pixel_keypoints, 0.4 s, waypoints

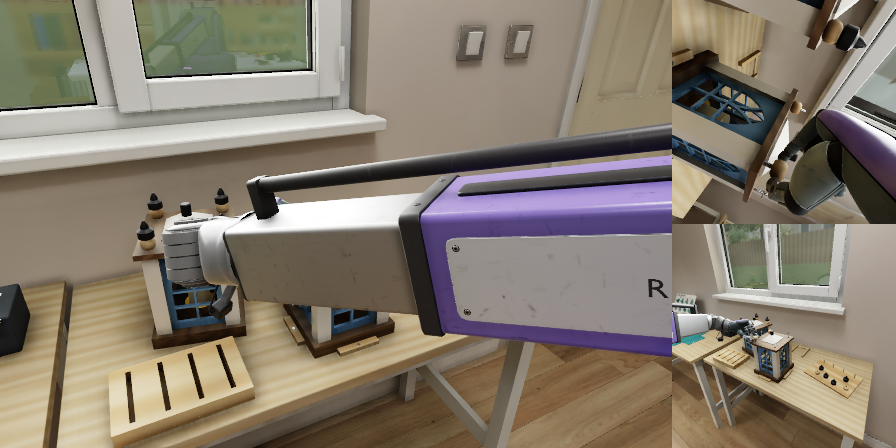R -30 31 690, 88 16 45, -35 -43 84, 5, tips 15 28 122, 16 65 122, 7 32 74, -8 28 69, -16 30 60. Base. Camera 550, 1 -90 -44

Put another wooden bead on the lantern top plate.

R421433502495477489488463508t500491500i499511501m500501506r500501503l499502506 B500500500
